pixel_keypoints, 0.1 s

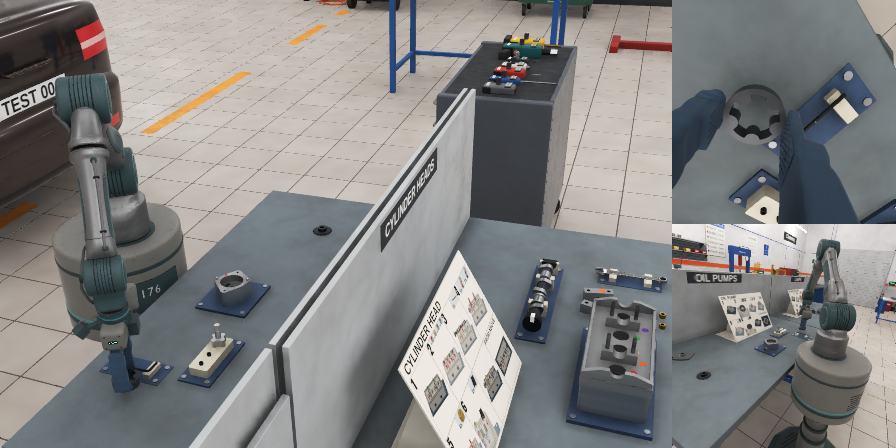R -451 307 1653, 2 83 56, -13 -55 82, 56. Base. Camera 1076, -4 -88 -46

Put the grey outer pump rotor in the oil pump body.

R296620521303699523306668517 B500500500
